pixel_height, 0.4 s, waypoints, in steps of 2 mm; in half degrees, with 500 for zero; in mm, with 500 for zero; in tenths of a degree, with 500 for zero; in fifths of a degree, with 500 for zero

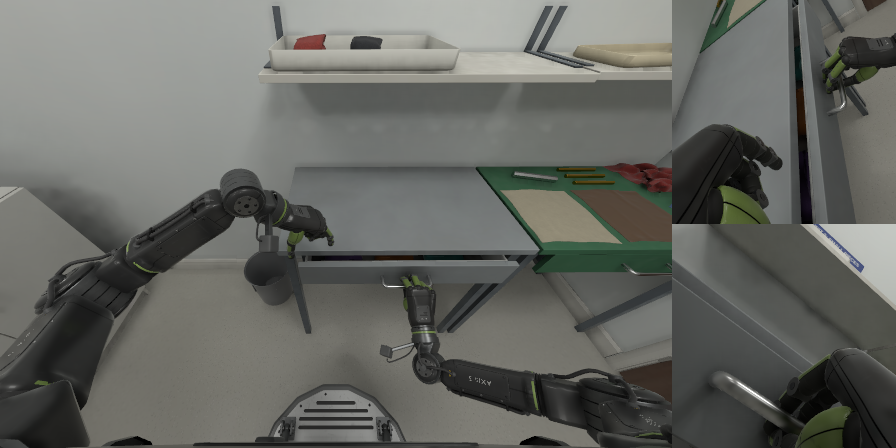R 206 602 347, -1 40 92, 0 -92 40, 0, tips 14 44 122, 23 48 123, 4 45 120, -10 43 56, -22 41 51. L -60 432 337, -2 100 5, -93 0 -38, 58, tips 15 3 125, 15 -97 126, 6 -43 74, -10 -40 66, -22 -39 60. Base. Head 0 46. Camera 1285, 0 72 70, 100 0 0

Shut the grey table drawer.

R402271342500500500500t505526486i498492496m502496497r500500500l501499501 L311247427500500500499t500500500i500500500m500500500r500500500l501500499
